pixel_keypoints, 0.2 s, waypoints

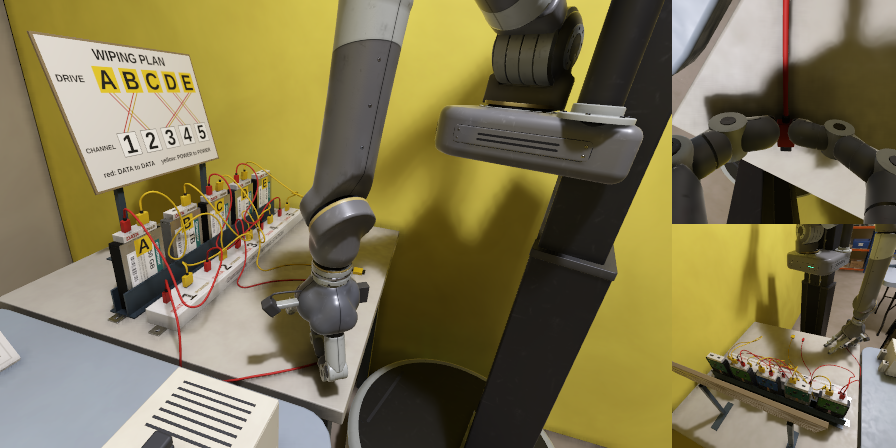R -24 234 575, -9 89 44, -31 -45 84, 6, tips 0 -16 158, 30 124 157, 0 13 160, -30 120 161. Base. Camera 454, 8 -92 -39

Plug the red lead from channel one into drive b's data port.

R491620501487712497482690504t500499500i500501499m500500500r500503497 B500500500
